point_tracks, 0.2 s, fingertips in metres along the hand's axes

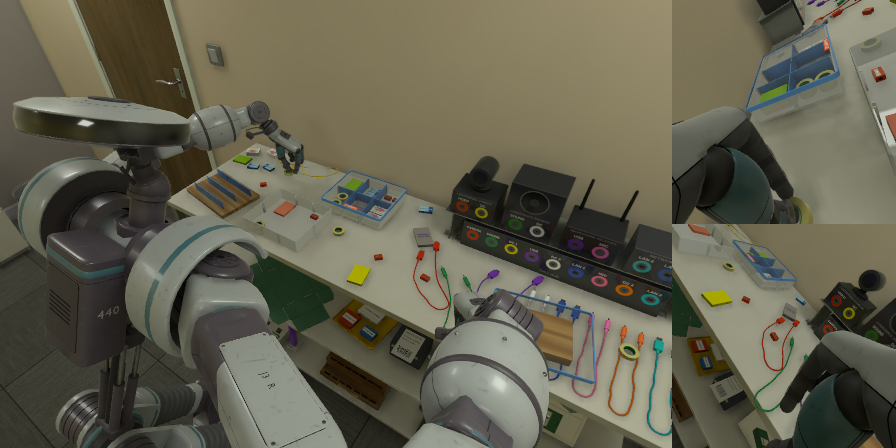R 275 251 887, 6 76 65, 10 -65 75, 19, tips 21 31 153, 23 86 155, 9 55 93. L -173 -219 1625, 6 76 65, -98 -9 19, 0, tips 22 -45 153, 25 -70 155, 8 -54 87. Base. Camera 943, -5 -76 -65
0: (470.1, 303.6, 0.809)
1: (462.7, 346.3, 0.872)
2: (460.2, 330.8, 0.901)
3 thumb: (0.021, 0.031, 0.153)
4 index: (0.023, 0.086, 0.155)
5 middle: (0.009, 0.055, 0.093)
10: (287.6, 141.2, 1.547)
11: (289.2, 167.8, 1.627)
12: (294.0, 168.1, 1.623)
13 thumb: (0.022, -0.045, 0.153)
14 index: (0.025, -0.070, 0.155)
15 middle: (0.008, -0.054, 0.087)
base: (0.000, 0.000, 0.000)

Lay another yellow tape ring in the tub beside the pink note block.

0: (469.9, 303.8, 0.809)
1: (462.5, 346.4, 0.872)
2: (460.1, 330.9, 0.901)
3 thumb: (0.022, 0.031, 0.153)
4 index: (0.022, 0.085, 0.155)
5 middle: (0.008, 0.055, 0.093)
10: (284.6, 138.4, 1.512)
11: (286.4, 165.7, 1.592)
12: (291.2, 166.1, 1.588)
13 thumb: (0.022, -0.050, 0.152)
14 index: (0.025, -0.065, 0.154)
15 middle: (0.008, -0.054, 0.086)
